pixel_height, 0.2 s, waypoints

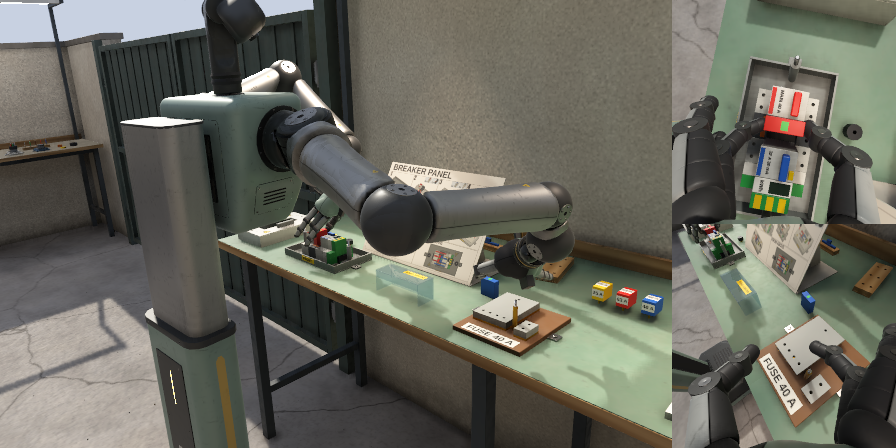R 311 454 1059, -13 58 81, 99 1 15, 58, tips 0 -38 145, 23 103 129, 0 37 146, -23 103 129. L -81 523 1625, -36 88 31, 68 2 73, 37, tips 0 29 144, 23 -80 145, 0 -26 146, -23 -78 145. Base. Camera 603, -2 29 96, 100 6 0

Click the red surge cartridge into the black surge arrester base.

R497271149500500500501t500499500i500501500m500500500r500500500 L320233072500500500485t500468487i500499500m500546475r500500500 B500500500
